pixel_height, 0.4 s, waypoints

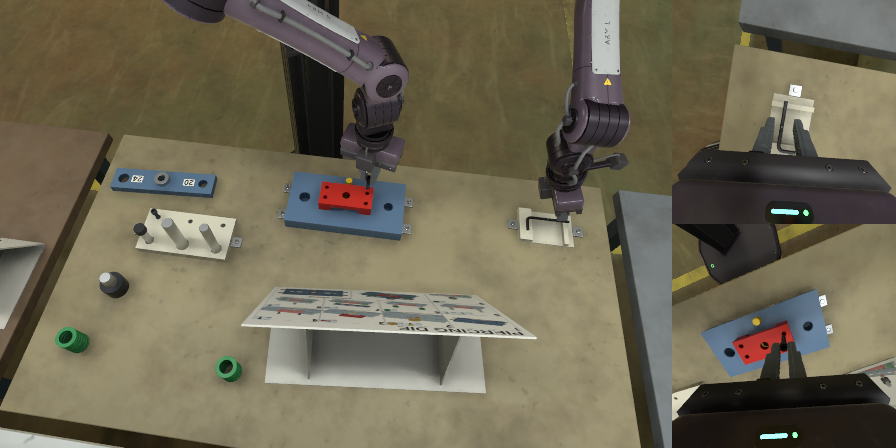R 64 774 518, 0 100 0, 92 0 -39, 10. L 474 833 473, 34 94 -2, -6 0 -100, 26. Base. Camera 902, 0 89 47, 100 1 0

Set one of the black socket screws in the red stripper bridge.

R368177122503500499490 L560208069500500500500 B500500500
